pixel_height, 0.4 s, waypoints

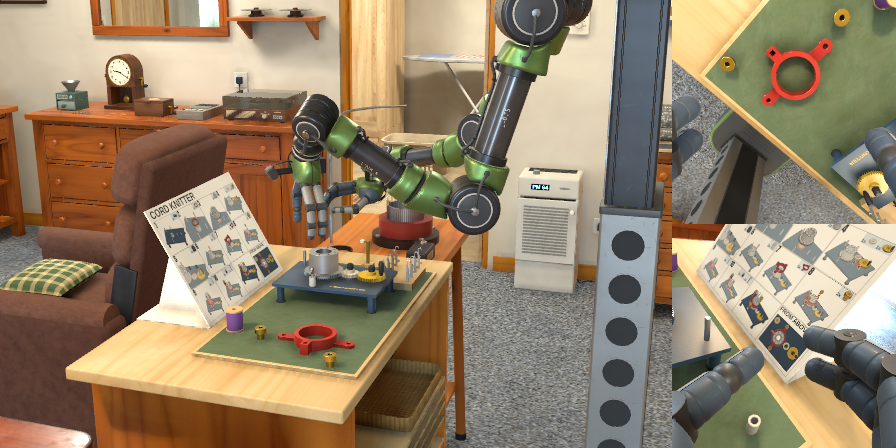R -18 616 2319, -86 24 -45, -51 -36 78, 25, tips 0 -22 145, 12 21 146, -12 21 146. L -67 509 1774, 0 100 0, -34 0 94, 106, tips 0 62 146, 12 -61 147, -12 -60 147. Base. Camera 795, 0 28 96, 100 1 0

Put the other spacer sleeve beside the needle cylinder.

R330207170507517485501t500499500i500501500m500500500 L306222287500500500499t500500500i500499500m500499500 B500500500
